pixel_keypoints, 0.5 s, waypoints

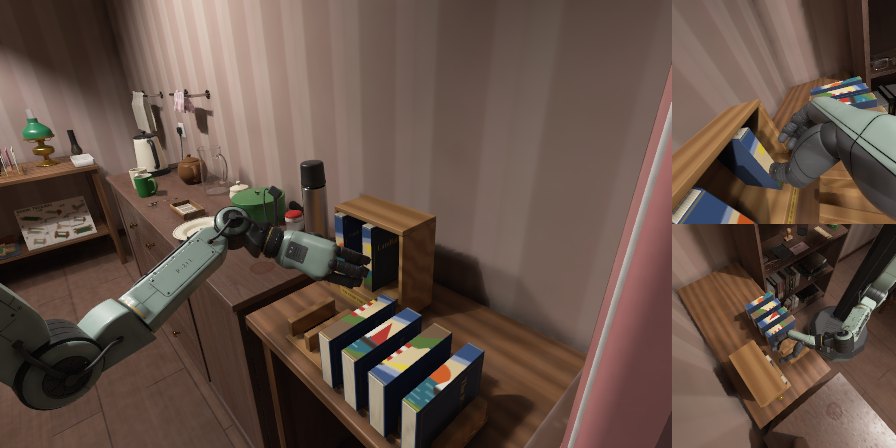R 39 74 787, 71 22 66, 61 27 -75, 38, tips 20 28 149, 27 85 150, 5 84 150, -16 85 146. Camera 525, -6 -91 -40

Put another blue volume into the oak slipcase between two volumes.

R505509394519562400543580388t500500500i500500500m500500500r500500500
